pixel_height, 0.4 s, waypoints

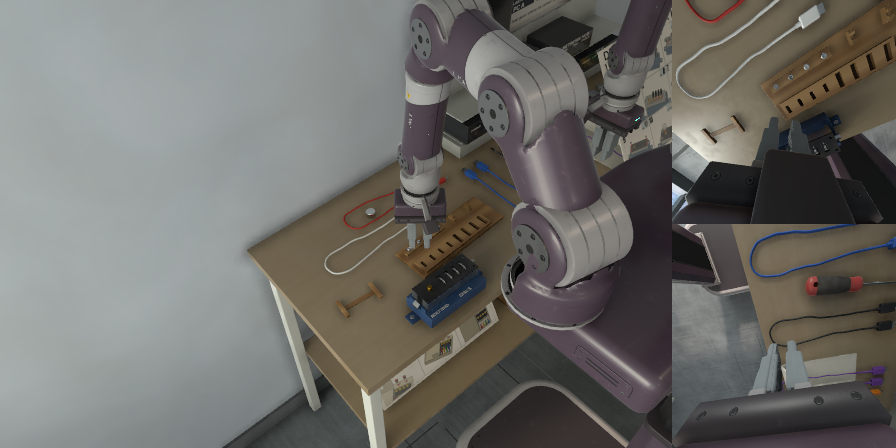R 485 816 920, 0 100 -1, -60 1 80, 12. L 77 847 734, 0 100 0, 100 0 -8, 18. Base. Camera 940, -8 73 68, 99 11 0

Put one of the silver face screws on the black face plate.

R601150124500500500500 L409233080500454500500
